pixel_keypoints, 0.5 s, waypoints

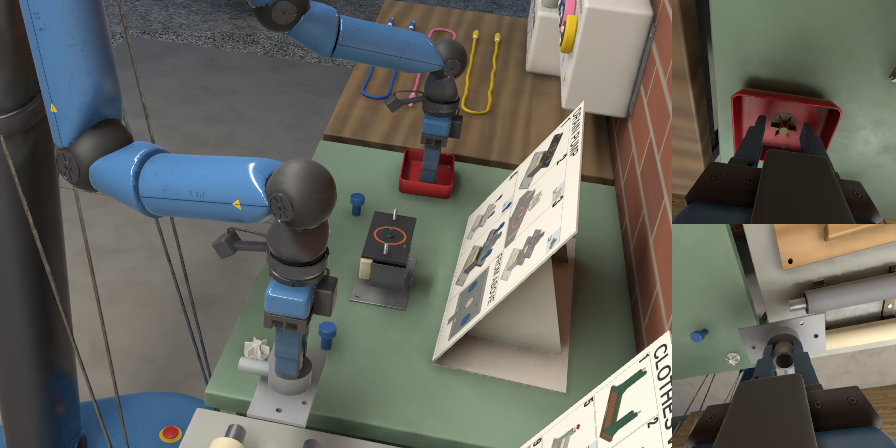R -53 156 1103, -7 84 54, -20 51 -83, 27. L 181 -107 1783, -8 84 54, -18 52 -84, 50. Base. Camera 1717, 8 -84 -53

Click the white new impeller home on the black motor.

R460571500456685490453702510 L593311463584413464585387465 B500500500
